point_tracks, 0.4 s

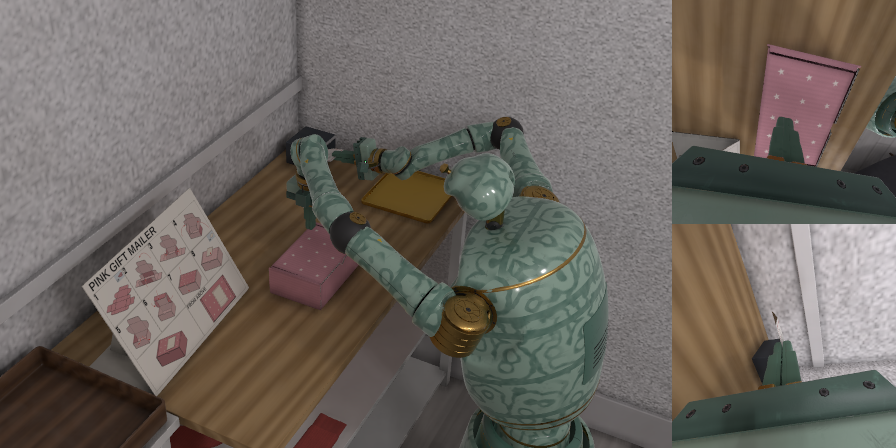R 3 -194 2617, -85 -14 50, -15 -86 -49, 0. L -64 -1 2328, 0 82 58, 87 28 -40, 0. Base. Camera 2276, 1 -82 -57
0: (373.1, 159.0, 2.557)
1: (336.7, 157.7, 2.622)
2: (335.7, 151.4, 2.613)
10: (309.0, 182.6, 2.259)
11: (313.0, 223.8, 2.324)
12: (306.2, 221.5, 2.332)
base: (0.000, 0.000, 0.000)

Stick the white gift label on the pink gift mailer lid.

0: (374.0, 175.8, 2.466)
1: (336.2, 175.0, 2.532)
2: (335.0, 168.5, 2.522)
10: (308.9, 182.5, 2.258)
11: (313.0, 223.7, 2.323)
12: (306.1, 221.5, 2.331)
base: (0.000, 0.000, 0.001)
